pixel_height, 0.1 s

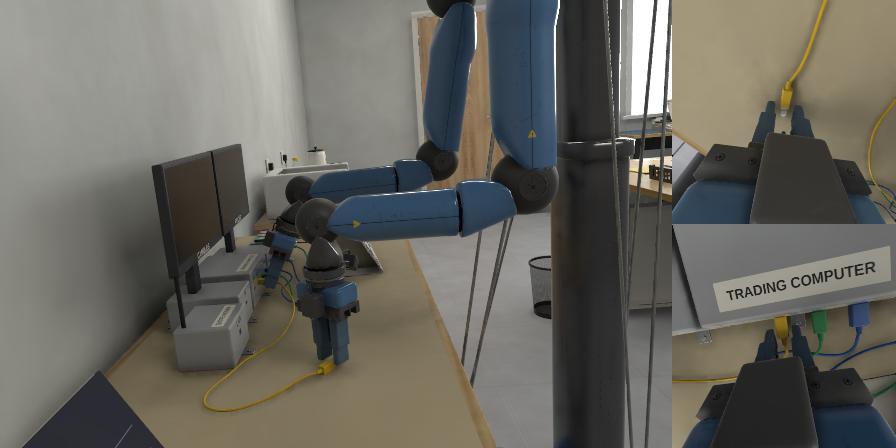R -187 368 1218, -42 91 1, 3 0 100, 24. L -40 386 831, 0 100 0, -76 0 65, 26. Base. Camera 411, -2 20 98, 100 9 0

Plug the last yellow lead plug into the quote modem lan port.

R270279043500500500505 L332357015500498500474 B500500500
